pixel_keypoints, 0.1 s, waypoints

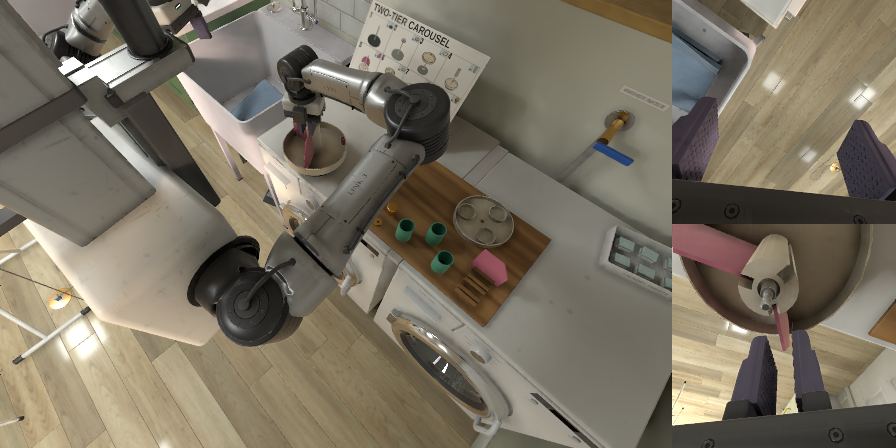R -77 -262 817, 2 46 89, 97 21 -13, 16. L -360 -448 756, 22 52 83, -35 83 -43, 94. Base. Camera 770, -2 -47 -88

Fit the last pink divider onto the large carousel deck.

R474298471472356474485357476 L323152500 B500500500
